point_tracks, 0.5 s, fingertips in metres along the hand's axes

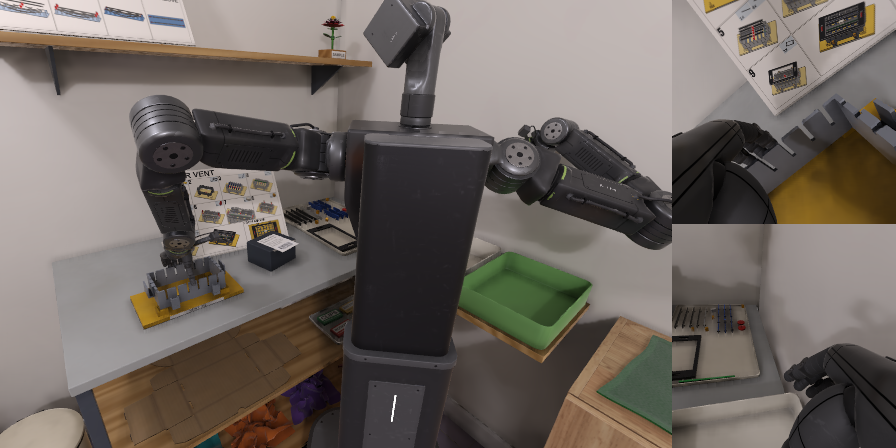R 447 -135 989, -55 79 28, -9 -38 92, 81, tips 13 -10 103, 18 89 104, 3 90 105, -11 90 102, -24 88 86. L -408 135 924, 0 90 44, 64 34 -69, 81, tips 12 20 98, 17 -97 99, 4 -98 100, -11 -98 97, -23 -92 83. Base. Camera 578, 4 -92 -40
0: (517.3, 141.3, 0.956)
1: (497.6, 181.2, 0.942)
2: (480.2, 172.3, 1.035)
3 thumb: (0.013, -0.010, 0.103)
4 index: (0.018, 0.089, 0.104)
5 middle: (0.003, 0.090, 0.105)
6 ring: (-0.011, 0.090, 0.102)
7 little: (-0.024, 0.088, 0.086)
10: (175.7, 233.8, 0.871)
11: (191.4, 281.2, 0.889)
12: (179.0, 264.9, 0.959)
13 thumb: (0.012, 0.020, 0.098)
14 index: (0.017, -0.097, 0.099)
15 middle: (0.004, -0.098, 0.100)
16 ring: (-0.011, -0.098, 0.097)
17 little: (-0.023, -0.092, 0.083)
base: (0.000, 0.000, 0.000)

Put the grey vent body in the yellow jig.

0: (517.3, 141.3, 0.955)
1: (497.6, 181.2, 0.942)
2: (480.2, 172.3, 1.035)
10: (176.0, 237.3, 0.874)
11: (191.5, 284.4, 0.893)
12: (179.1, 268.0, 0.962)
13 thumb: (0.012, 0.005, 0.103)
14 index: (0.017, -0.084, 0.104)
15 middle: (0.003, -0.093, 0.101)
16 ring: (-0.011, -0.092, 0.099)
base: (0.000, 0.000, 0.001)
